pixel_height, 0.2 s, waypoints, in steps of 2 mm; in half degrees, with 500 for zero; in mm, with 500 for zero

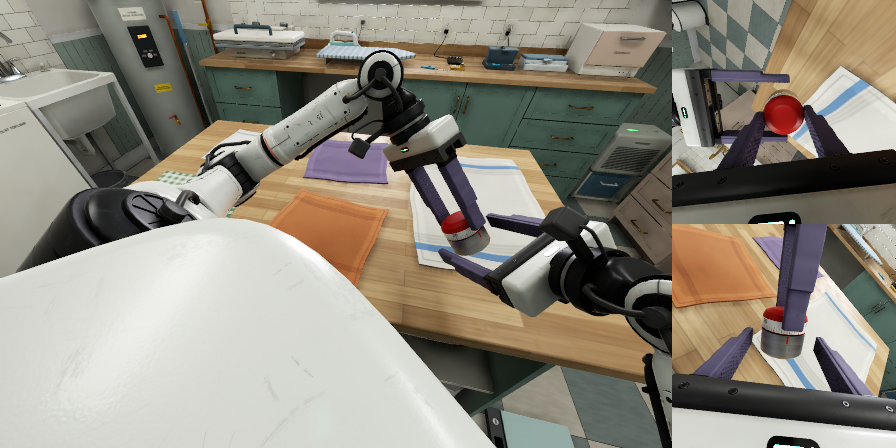R 233 332 312, -18 54 82, 81 -39 43, 95. L 209 303 331, 55 75 -37, -32 60 74, 61. Camera 1361, 0 69 72, 100 0 0

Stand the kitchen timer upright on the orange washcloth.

R480241521500499500500 L439213526499500499490
